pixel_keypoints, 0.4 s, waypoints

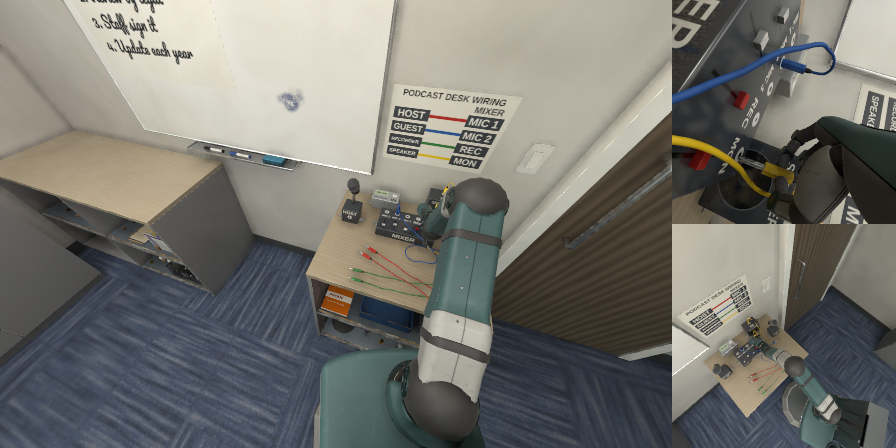R 430 -51 979, 76 -3 64, -50 -67 56, 2, tips 16 33 107, 22 55 110, 7 45 63. Base. Camera 790, 0 -68 -74

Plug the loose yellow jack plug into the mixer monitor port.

R583478508596482513595481507t501506496i499489493m500500500 B500500500
